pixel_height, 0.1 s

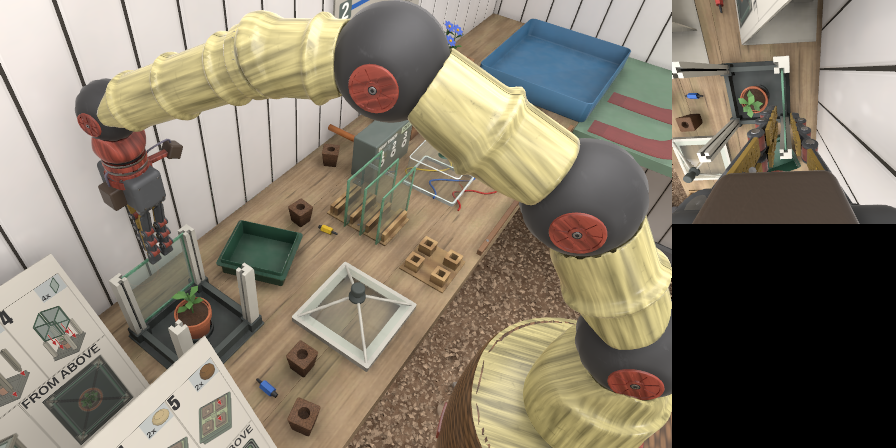R -289 681 587, 0 100 0, -80 0 60, 20. Camera 879, 3 72 69, 100 -5 0

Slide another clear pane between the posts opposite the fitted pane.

R161231220500500500502
